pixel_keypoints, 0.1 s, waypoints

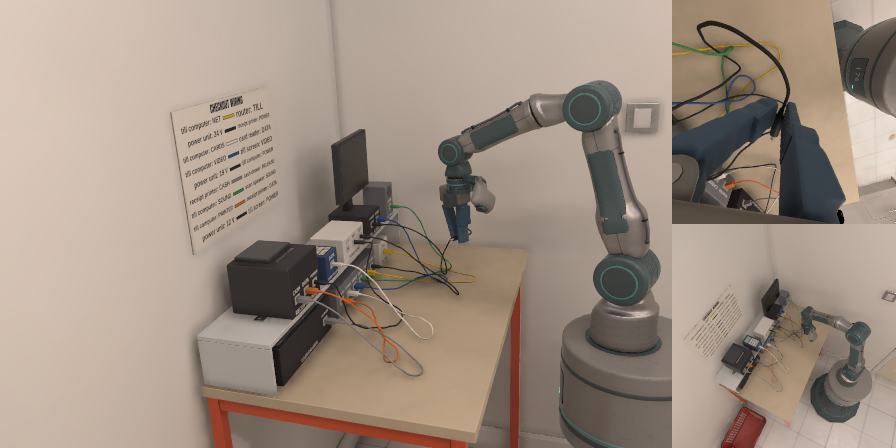R 353 38 1776, 12 95 27, 50 18 -85, 10. Base. Camera 1594, -8 -95 -31

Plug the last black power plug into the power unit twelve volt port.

R611450492611511490616514494 B500499500
